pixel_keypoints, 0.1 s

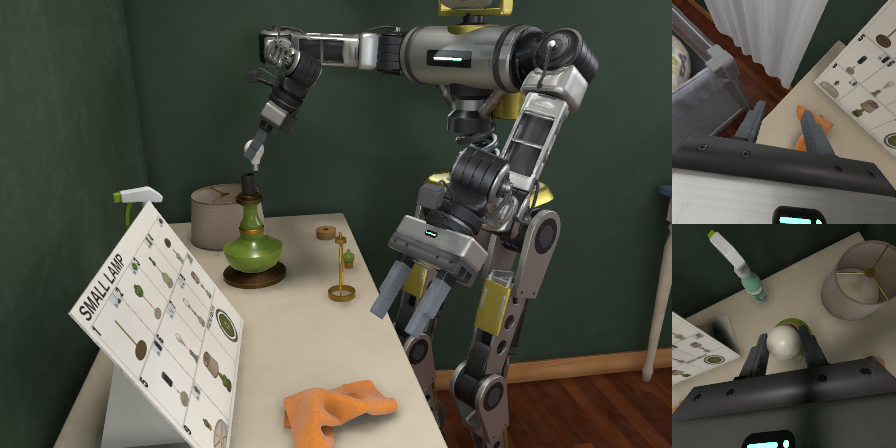R -181 -160 1233, -55 76 34, 10 -35 93, 41. L 76 113 691, -52 85 -14, -62 -26 74, 50. Base. Camera 570, -2 -94 -34

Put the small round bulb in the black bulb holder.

R438322502407394504412386498 L608513500 B500500500
